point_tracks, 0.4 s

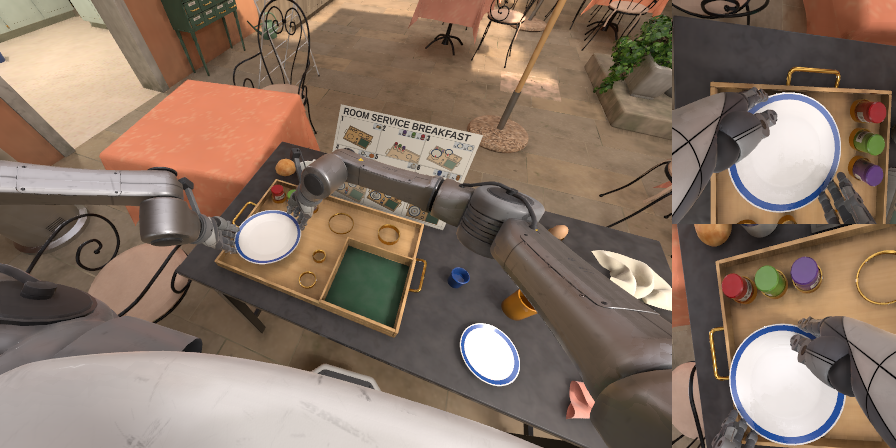R -172 -19 710, -87 42 27, 34 10 93, 38, tips 30 104 101, 28 152 109, 4 165 112, -19 155 107. L -221 7 689, 78 -8 62, 56 -36 -74, 39, tips 31 -105 101, 29 -155 104, 5 -166 109, -19 -157 105. Base. Head 14 54. Camera 1523, 0 -58 -82
0: (309.0, 196.8, 0.677)
1: (266.2, 214.8, 0.683)
2: (278.2, 217.4, 0.737)
3: (0.030, 0.104, 0.101)
4: (0.028, 0.152, 0.109)
5: (0.004, 0.165, 0.112)
6: (-0.019, 0.155, 0.107)
10: (202.9, 229.8, 0.614)
11: (255.9, 221.4, 0.667)
12: (248.7, 229.3, 0.711)
13: (0.031, -0.105, 0.101)
14: (0.029, -0.155, 0.104)
15: (0.005, -0.166, 0.109)
16: (-0.019, -0.157, 0.105)
base: (0.000, 0.000, 0.000)
head: (0.251, 0.949)

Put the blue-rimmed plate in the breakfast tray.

0: (308.1, 201.2, 0.688)
1: (265.5, 218.3, 0.691)
2: (276.8, 220.8, 0.745)
4: (0.029, 0.155, 0.105)
5: (0.004, 0.166, 0.110)
6: (-0.018, 0.151, 0.109)
10: (207.0, 232.7, 0.627)
11: (257.8, 224.7, 0.683)
12: (252.8, 230.3, 0.717)
13: (0.030, -0.105, 0.101)
15: (0.006, -0.152, 0.123)
16: (-0.018, -0.156, 0.106)
